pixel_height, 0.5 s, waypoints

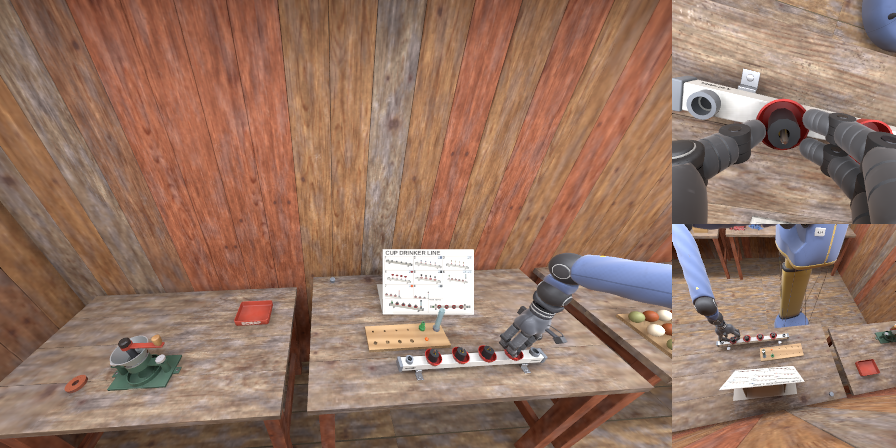R 644 787 481, -6 100 -3, -97 -6 -24, 33, tips 0 -29 177, 15 27 178, -15 27 178. Base. Camera 884, 0 49 87, 100 1 0

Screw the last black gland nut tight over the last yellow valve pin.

R515346097500389501501t500500500i500499500m500500500 B500500500
